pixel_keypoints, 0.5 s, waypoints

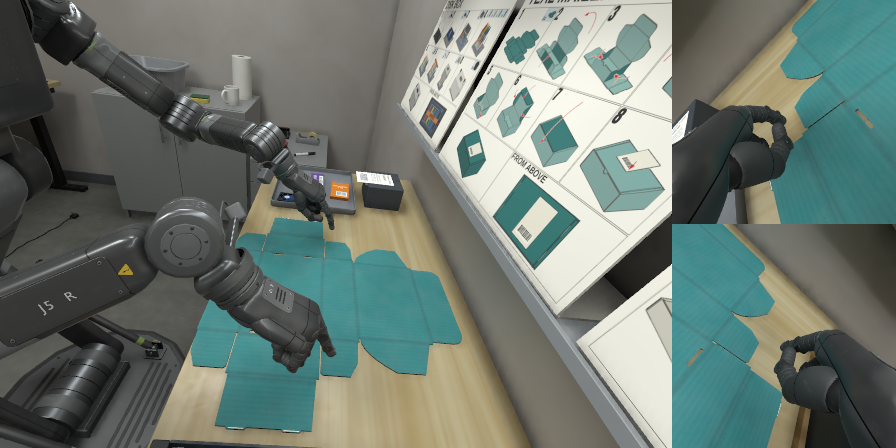R -65 181 434, -10 87 49, 99 8 6, 0, tips 33 78 94, 28 106 124, 5 40 64, -10 38 58, -22 37 54. L -72 -8 806, -10 79 61, -99 -9 -5, 0, tips 33 -78 95, 29 -110 122, 5 -41 64, -10 -37 58, -22 -37 55. Base. Camera 1303, 13 -83 -55

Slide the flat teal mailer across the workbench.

R451656611t500501500i500504498m500500500r500500500l500500500 L471451523466508521473510521t500500500i500500500m500500500r500500500l500500501 B500500500
